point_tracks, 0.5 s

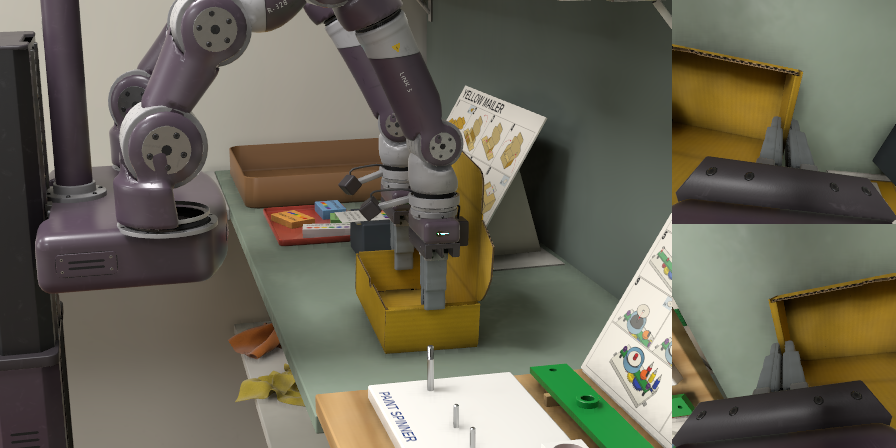R 136 105 1568, 1 97 25, -17 -25 95, 7. L 105 57 1768, 2 96 28, -17 -27 95, 11. Base. Camera 584, -2 -97 -26
0: (432.8, 214.8, 1.537)
1: (434.4, 300.9, 1.555)
2: (429.5, 295.0, 1.581)
10: (401.1, 185.1, 1.735)
11: (399.0, 256.0, 1.783)
12: (403.5, 261.9, 1.753)
base: (0.000, 0.000, 0.000)

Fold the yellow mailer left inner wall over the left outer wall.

0: (431.5, 221.1, 1.542)
1: (432.6, 306.1, 1.563)
2: (428.9, 301.4, 1.583)
10: (401.2, 189.9, 1.736)
11: (400.0, 261.6, 1.779)
12: (403.8, 266.3, 1.755)
